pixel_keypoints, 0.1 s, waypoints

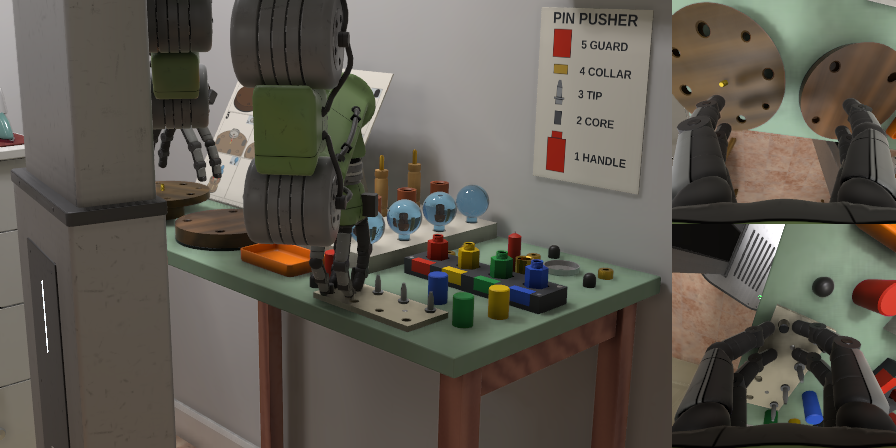R 8 85 1354, 0 97 25, 38 -23 89, 18, tips 18 -17 147, 18 17 147, -18 17 146, -18 -16 147. L -283 -103 1740, 0 97 25, 77 16 -62, 126, tips 18 74 147, 18 -74 147, -18 -74 147, -18 74 147. Base. Camera 448, 0 -97 -25

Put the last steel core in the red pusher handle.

R505467500501593504507585496t500506500i500493500m500495500r500505500 L343317500 B500500500
